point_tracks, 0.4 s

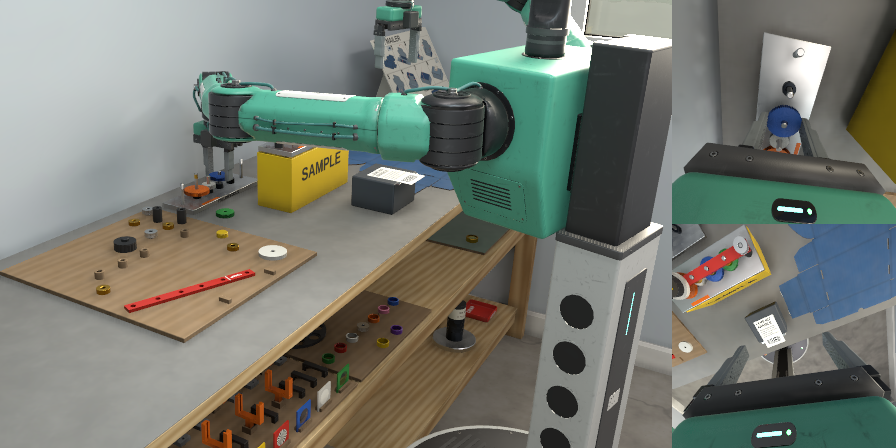R 140 -380 1765, -3 93 38, 69 -26 68, 110. L -280 -121 1827, -2 92 38, 87 21 -45, 46. Base. Camera 1496, 3 -93 -38
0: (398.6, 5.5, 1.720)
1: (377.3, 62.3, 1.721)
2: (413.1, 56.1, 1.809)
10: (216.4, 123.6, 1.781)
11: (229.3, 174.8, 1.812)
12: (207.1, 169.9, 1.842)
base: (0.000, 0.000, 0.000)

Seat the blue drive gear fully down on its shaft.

0: (398.6, 5.5, 1.720)
1: (377.3, 62.3, 1.721)
2: (413.0, 56.1, 1.809)
10: (216.4, 127.1, 1.783)
11: (227.6, 177.8, 1.816)
12: (208.8, 173.6, 1.841)
